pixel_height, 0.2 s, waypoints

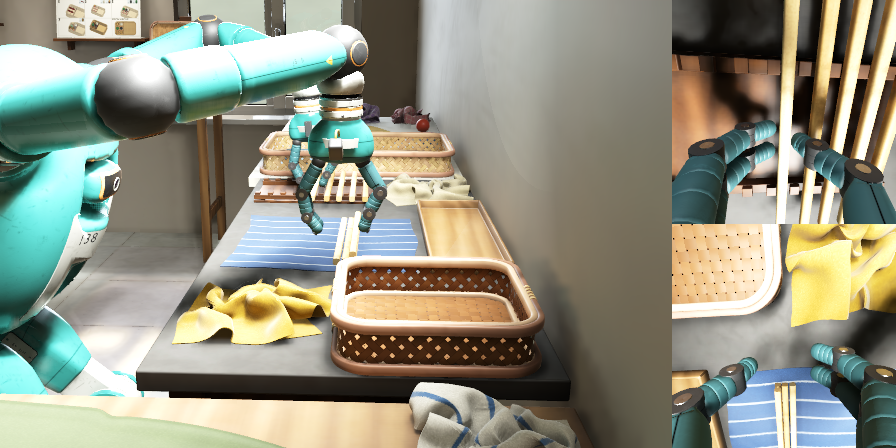R 7 295 1047, 0 100 0, -100 0 5, 49, tips 0 -34 146, 12 33 147, -12 33 147. L -43 360 1597, 9 100 0, 99 -9 -5, 14, tips 0 15 145, 12 -16 147, -12 -16 147. Base. Camera 391, 0 27 96, 100 0 0

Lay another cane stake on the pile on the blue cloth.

R340221095500501500501t500500500i500500500m500500500 L315180030500500501491t500496501i500505500m500504500 B500499500
